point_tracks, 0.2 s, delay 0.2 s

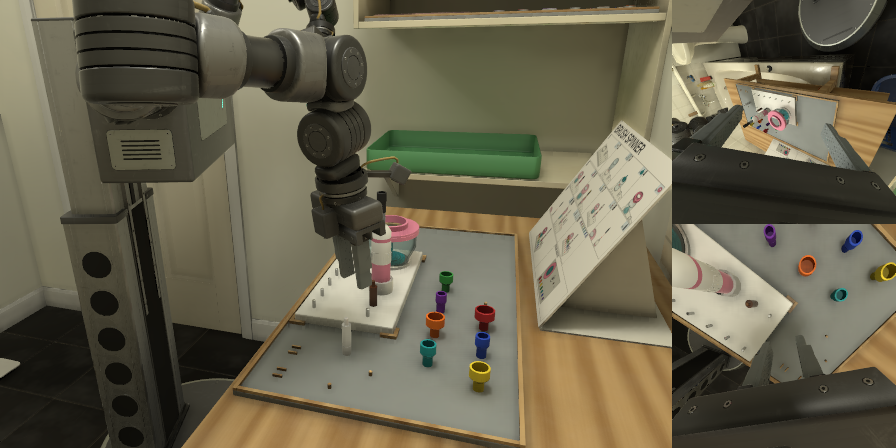R 27 71 738, 14 90 41, 54 28 -80, 33. L -45 -315 1172, -6 96 -28, 54 26 80, 110. Base. Camera 440, -2 -94 -35
0: (342.9, 195.6, 0.688)
1: (344.0, 266.1, 0.759)
2: (364.8, 279.3, 0.717)
10: (318.8, 39.9, 1.206)
11: (331.0, 98.1, 1.224)
12: (298.2, 70.8, 1.121)
base: (0.000, 0.000, 0.000)

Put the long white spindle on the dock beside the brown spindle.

0: (332.8, 223.5, 0.663)
1: (334.6, 294.1, 0.733)
2: (355.7, 309.5, 0.691)
10: (318.9, 39.9, 1.206)
11: (331.1, 98.1, 1.224)
12: (298.4, 70.9, 1.121)
